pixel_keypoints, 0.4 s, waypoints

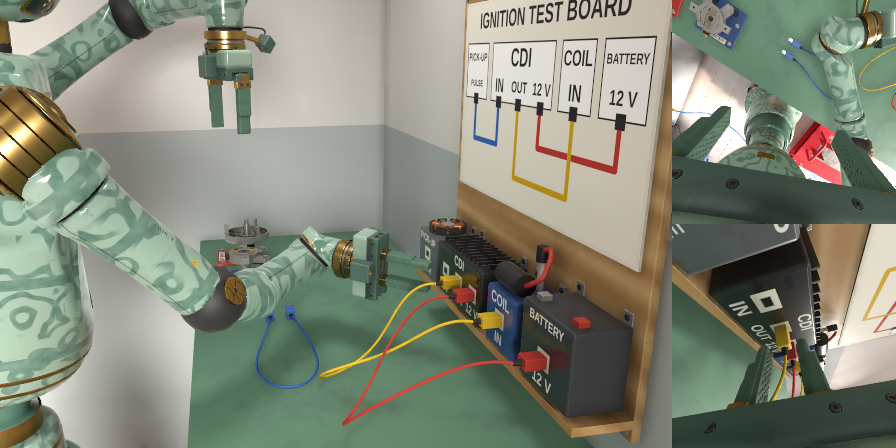R 143 84 1018, 87 17 -46, 1 -95 -32, 28. L -182 -173 1066, 1 96 26, 51 22 -83, 110. Base. Camera 1291, -1 -96 -26

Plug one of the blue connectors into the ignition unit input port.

R502524458569571499575536490 L390241499409354499381344499 B500500500
